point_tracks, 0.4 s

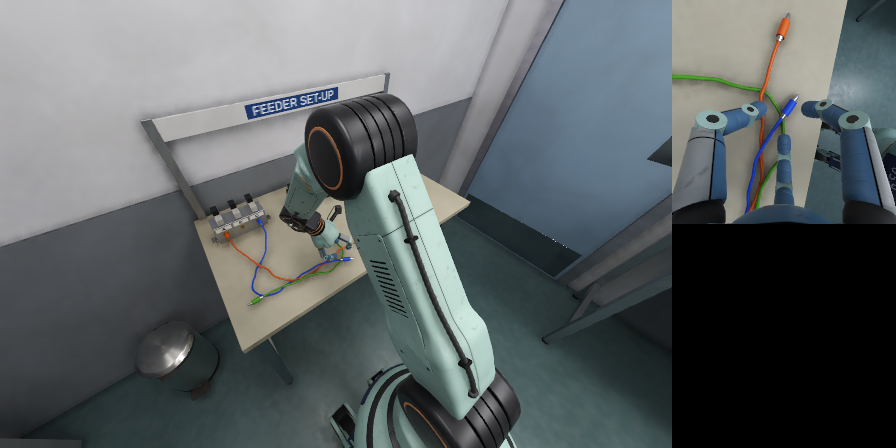R 11 80 775, 44 46 77, 35 70 -62, 46, tips 0 -31 147, 27 16 146, -27 16 146. Base. Camera 682, 0 -70 -71
0: (321.0, 231.1, 0.683)
1: (334.7, 239.1, 0.796)
2: (341.5, 253.7, 0.755)
3: (0.000, -0.031, 0.147)
4: (0.027, 0.016, 0.146)
5: (-0.027, 0.016, 0.146)
base: (0.000, 0.000, 0.000)

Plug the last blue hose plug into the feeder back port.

0: (324.0, 230.3, 0.705)
1: (338.0, 244.9, 0.807)
2: (341.2, 258.9, 0.757)
